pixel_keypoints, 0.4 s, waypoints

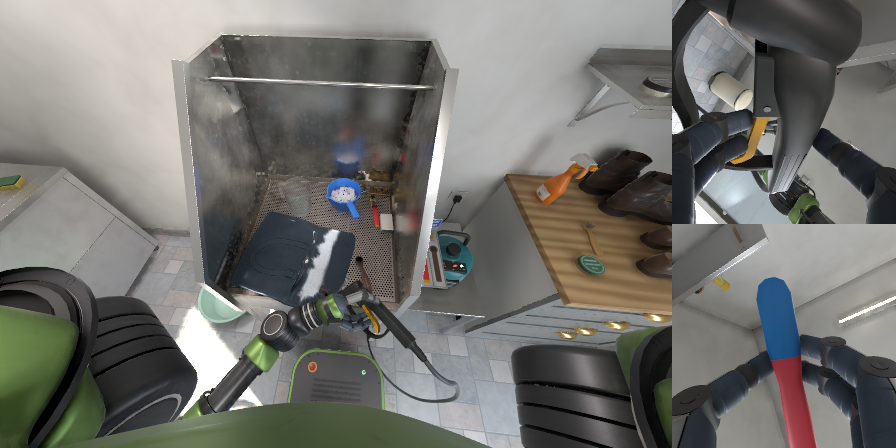R 682 409 581, 16 -94 -30, -93 -5 -35, 13, tips 0 -14 144, 12 17 146, -12 15 146. L 93 227 596, 91 13 39, 30 -85 -43, 46, tips 0 30 145, 12 -31 146, -12 -35 146. Base. Head 5 55. Camera 1651, 0 -57 -82

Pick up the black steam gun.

R738781499762733496758734504t500516493i500483493m500486494 L492627500537615504530635494t500474491i500524493m500522495 B500500500 E499500
